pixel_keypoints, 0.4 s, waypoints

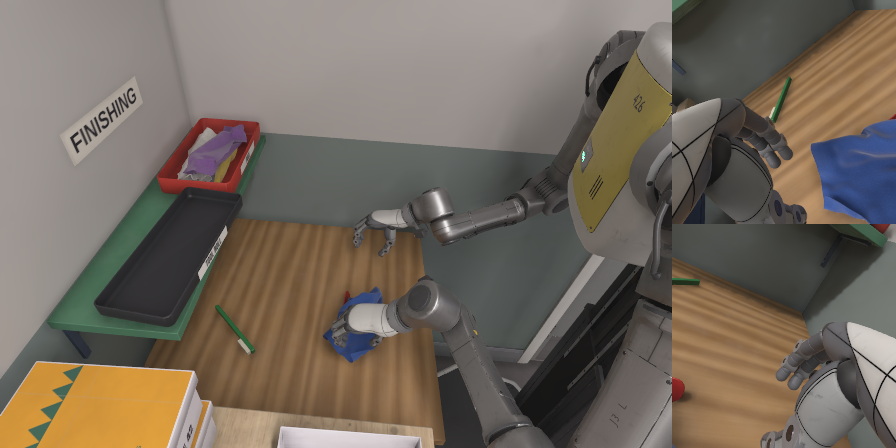R 98 67 1101, -26 76 60, -89 -43 15, 54, tips 13 16 134, 25 87 136, 7 86 136, -11 87 131. L 53 254 866, -10 69 71, 97 23 -9, 48, tips 13 -18 134, 25 -83 135, 7 -83 135, -11 -83 131. Base. Camera 885, 4 -75 -66

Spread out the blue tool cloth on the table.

R548513479548568482526556479t500504499i499497500m500497499r500498500 L530630546536676541510666542t500500500i500500500m500500500r500499500 B500500500
